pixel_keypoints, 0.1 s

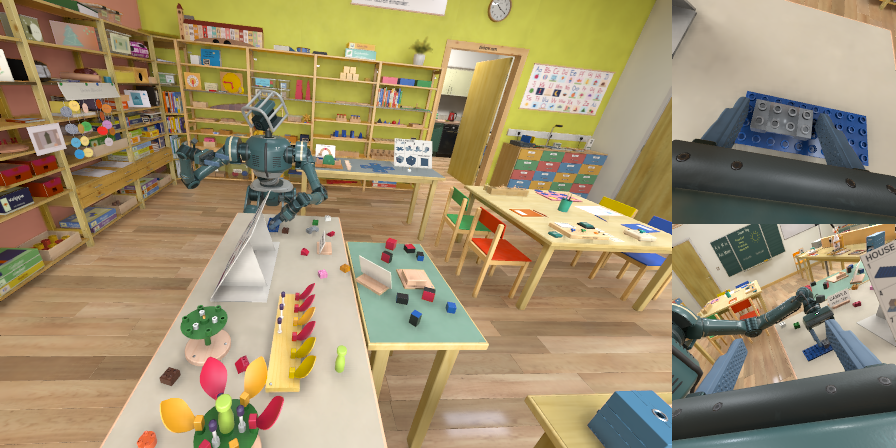R -599 -331 1469, 97 23 -4, -16 53 -83, 90. L -331 -4 1473, -79 58 20, -8 -43 90, 76. Base. Camera 695, 9 -90 -44

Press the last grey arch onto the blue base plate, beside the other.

R364397500 L454475497438489502435502492
